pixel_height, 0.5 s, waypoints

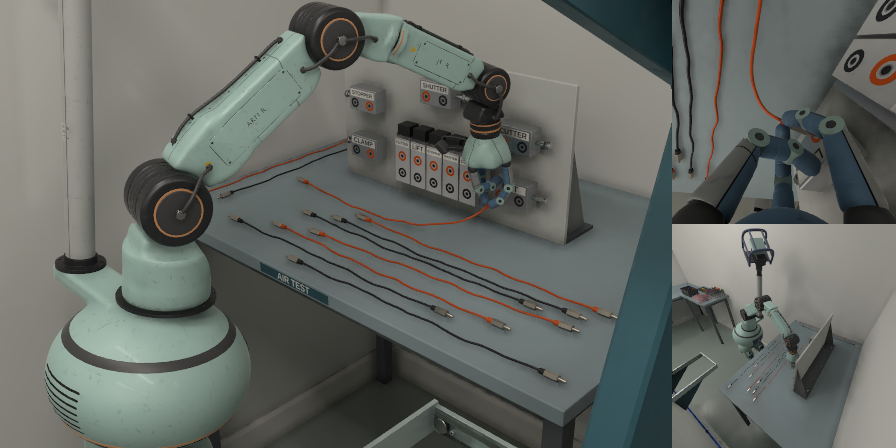R 278 694 1542, 7 100 5, 80 -9 59, 15, tips 0 28 100, 9 1 143, -8 3 143. Base. Camera 778, -2 43 90, 100 4 0

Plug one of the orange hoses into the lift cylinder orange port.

R489200085502500497486t500499500i486499493m513498493 B500500500
